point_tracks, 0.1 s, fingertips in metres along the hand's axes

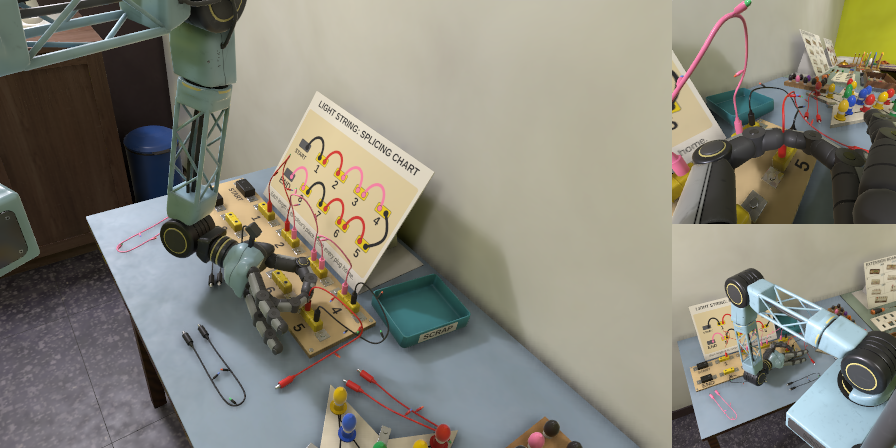R -52 138 930, 88 44 -19, -43 54 -73, 0, tips 0 -11 159, 30 108 169, 0 7 161, -30 109 169. Base. Camera 751, 9 -79 -61
0: (253.9, 267.1, 0.954)
1: (309.9, 292.6, 0.938)
2: (305.0, 299.4, 0.923)
3 thumb: (0.000, -0.011, 0.159)
4 index: (0.030, 0.108, 0.169)
5 middle: (0.000, 0.007, 0.161)
6 ring: (-0.030, 0.109, 0.169)
base: (0.000, 0.000, 0.000)

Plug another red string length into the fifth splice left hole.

0: (253.7, 267.8, 0.954)
1: (309.8, 293.3, 0.938)
2: (304.8, 300.2, 0.923)
3 thumb: (0.000, -0.003, 0.153)
4 index: (0.030, 0.110, 0.168)
5 middle: (0.000, -0.006, 0.152)
6 ring: (-0.030, 0.110, 0.168)
